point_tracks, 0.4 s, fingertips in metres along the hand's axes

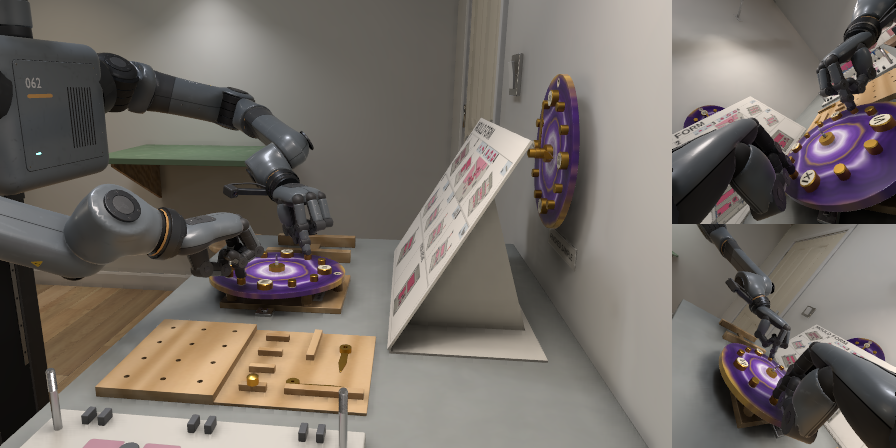R -138 70 805, 38 74 56, 61 -65 45, 0, tips 23 44 81, 23 47 124, 6 44 75, -13 40 67. L -46 39 935, 28 93 -23, -46 34 82, 0, tips 23 -43 81, 24 -48 124, 6 -44 75, -13 -40 67. Base. Camera 313, 0 -97 -25
0: (197.7, 209.1, 0.738)
1: (235.4, 275.8, 0.800)
2: (244.9, 266.3, 0.809)
3 thumb: (0.023, 0.044, 0.081)
4 index: (0.023, 0.047, 0.124)
5 middle: (0.006, 0.044, 0.075)
6 ring: (-0.013, 0.040, 0.067)
10: (289.4, 181.1, 0.962)
11: (305.4, 247.8, 0.943)
12: (310.4, 244.2, 0.926)
13 thumb: (0.023, -0.043, 0.081)
14 index: (0.024, -0.048, 0.124)
15 middle: (0.006, -0.044, 0.075)
16 ring: (-0.013, -0.040, 0.067)
base: (0.000, 0.000, 0.000)

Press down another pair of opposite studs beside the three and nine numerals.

0: (199.5, 220.8, 0.741)
1: (236.9, 286.3, 0.804)
2: (246.3, 276.8, 0.813)
4 index: (0.024, 0.046, 0.123)
10: (290.5, 181.9, 0.961)
11: (306.2, 248.9, 0.943)
12: (311.2, 245.5, 0.927)
13 thumb: (0.023, -0.044, 0.081)
14 index: (0.023, -0.048, 0.124)
base: (0.000, 0.000, -0.001)
